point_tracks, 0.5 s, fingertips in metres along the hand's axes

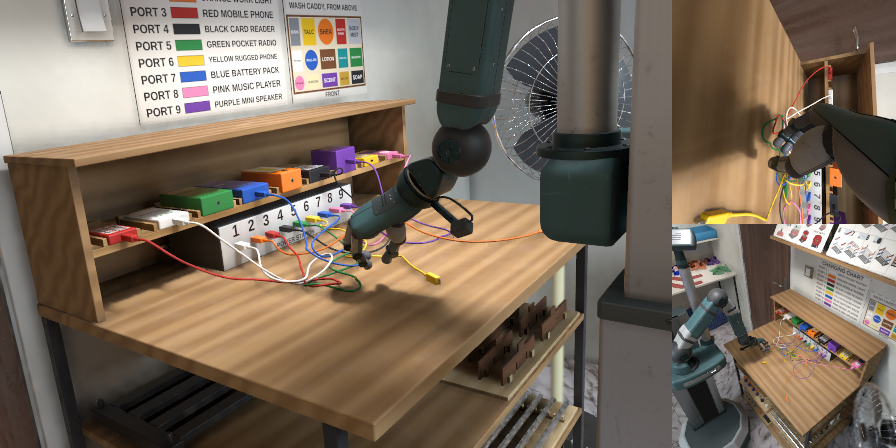R 63 52 925, 6 63 77, -100 7 2, 15, tips 15 32 125, 24 62 125, 7 62 125. Base. Camera 1117, -8 -96 -25
0: (375.0, 205.6, 0.833)
1: (386.8, 255.4, 0.925)
2: (364.6, 257.0, 0.926)
3 thumb: (0.015, 0.032, 0.125)
4 index: (0.024, 0.062, 0.125)
5 middle: (0.007, 0.062, 0.125)
base: (0.000, 0.000, 0.000)

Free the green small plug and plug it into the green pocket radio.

0: (370.9, 175.4, 0.874)
1: (391.6, 238.7, 0.940)
2: (370.5, 238.6, 0.949)
